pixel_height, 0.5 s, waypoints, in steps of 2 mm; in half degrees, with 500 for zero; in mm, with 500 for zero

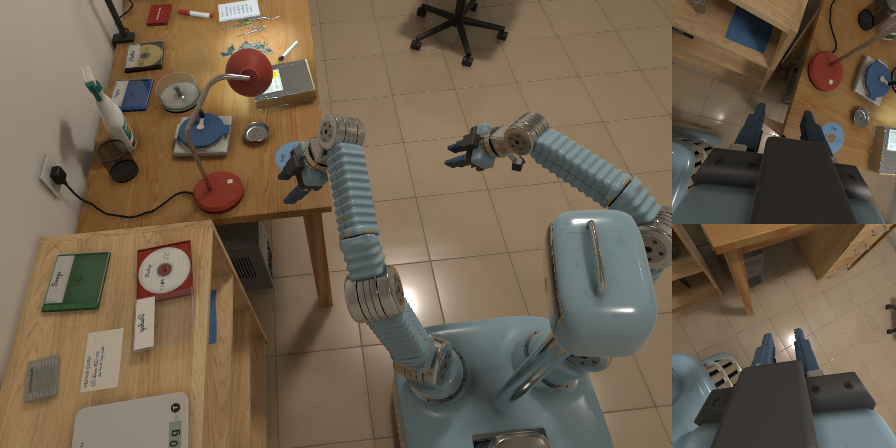R 250 970 810, -52 76 39, 25 -30 92, 30. L -151 916 685, -58 82 4, -24 -21 95, 52. Camera 1871, -4 84 54, 100 4 0

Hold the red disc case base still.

R412171449554457509500 L233209480549431534500
